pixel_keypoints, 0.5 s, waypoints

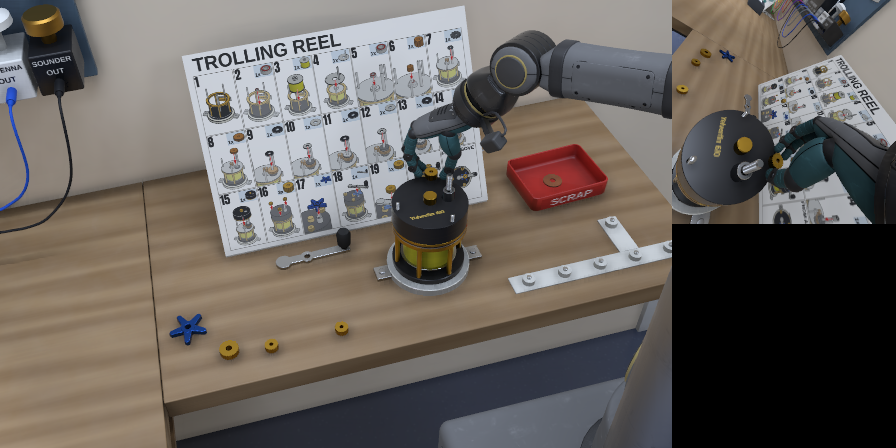R 133 -75 1050, 7 70 71, -91 -25 34, 22, tips 12 22 104, 20 57 105, 5 56 105. Base. Camera 1658, -6 -71 -70

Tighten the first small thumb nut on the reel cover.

R597313501601410515586427487t500505500i500496501m500496500 B500500500
